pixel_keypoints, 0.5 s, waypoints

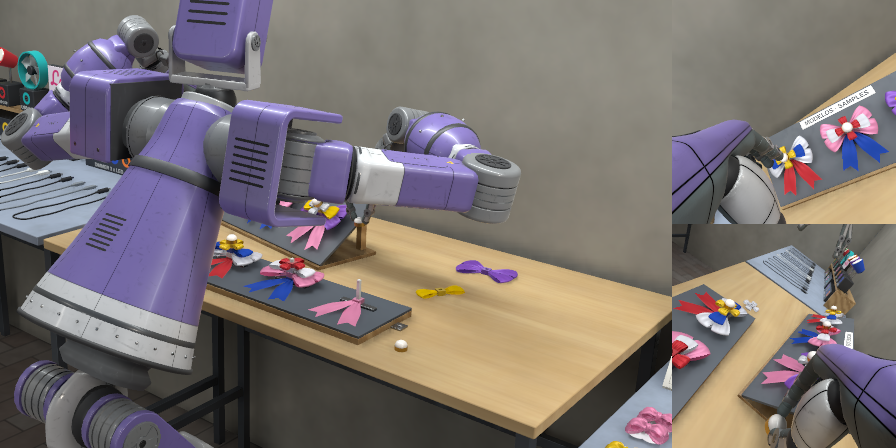R 47 -16 1834, -2 95 32, -73 -23 64, 5, tips 15 33 124, 16 62 125, 6 45 64, -10 42 58. L -324 -210 1986, -3 95 32, -62 23 -75, 96, tips 15 12 123, 21 -106 124, 4 -106 125, -13 -107 122. Base. Camera 690, 3 -95 -32

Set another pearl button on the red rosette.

R464410462468502466459500459t501506499i501495499m500500500r500499501 L347268500 B500500500
